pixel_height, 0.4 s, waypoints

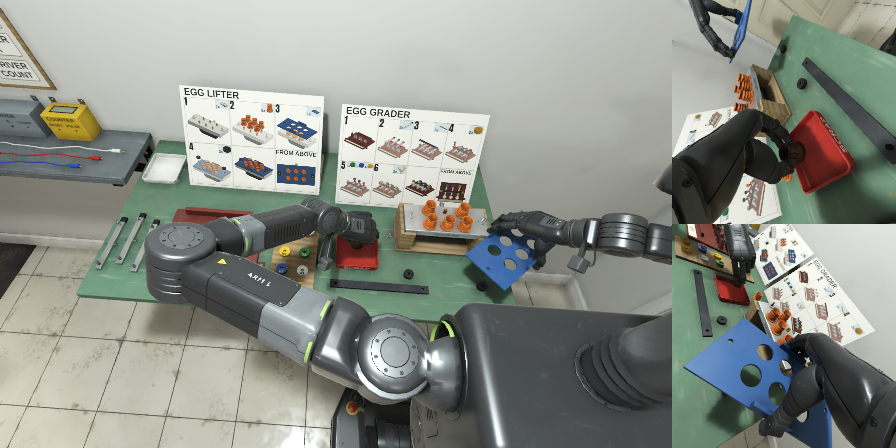R 462 683 434, -8 99 9, -67 -12 74, 96, tips 15 -21 118, 21 110 122, 4 106 126, -12 105 122, -28 102 103. L 94 766 499, 1 91 41, -100 0 3, 21, tips 15 -28 124, 24 -64 126, 6 -65 125, -10 -43 56, -22 -42 51. Base. Camera 842, 4 81 58, 100 -4 0

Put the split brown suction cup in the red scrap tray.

R511245160500501500500t498503501i500494502m500497500r500497501 L356246036500500500486t503482495i498510497m500507497r500500500l501501501 B500500500
